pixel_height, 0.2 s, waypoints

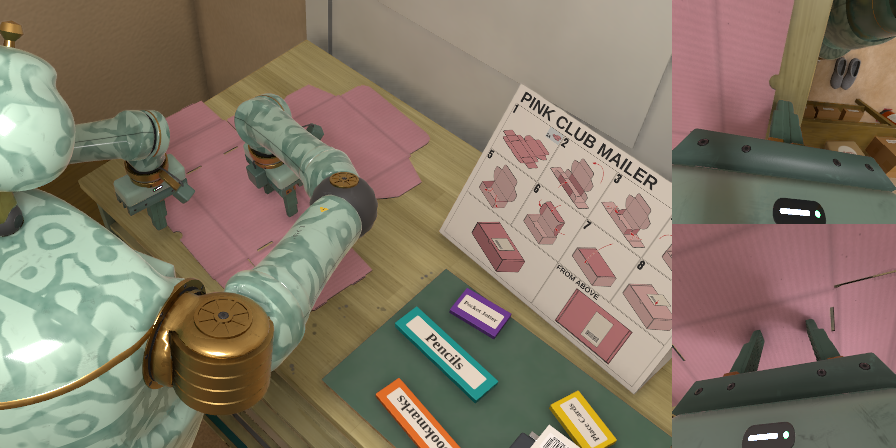R -101 1102 955, 8 100 6, 62 0 -79, 59. L -312 1087 887, -3 100 -2, -78 -3 -63, 0. Base. Camera 1118, 0 78 63, 100 0 0

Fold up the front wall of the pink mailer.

R280203000500500500500 L161225015499500502501 B500500500
